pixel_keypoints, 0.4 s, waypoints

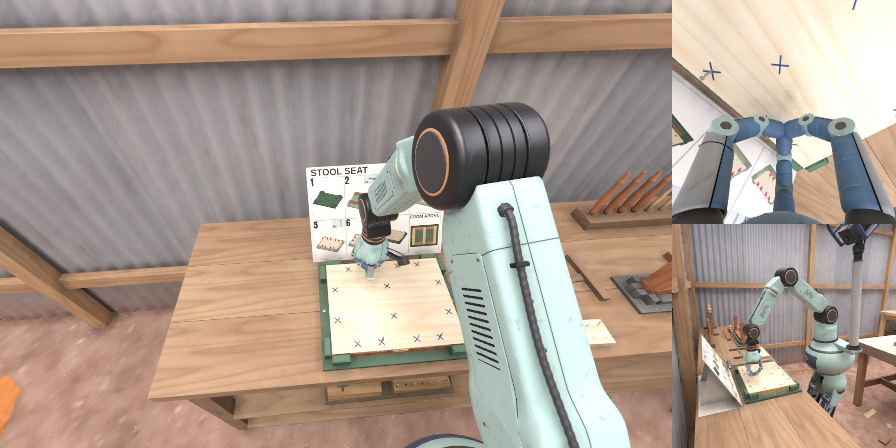R 93 131 835, 0 67 74, -91 31 -29, 0, tips 0 -7 132, 6 3 132, -6 4 132. Base. Head -5 48. Camera 1564, 0 -67 -74

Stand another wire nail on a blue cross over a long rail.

R538503432537545439530549439t500503498i497499498m502498498 B500500500
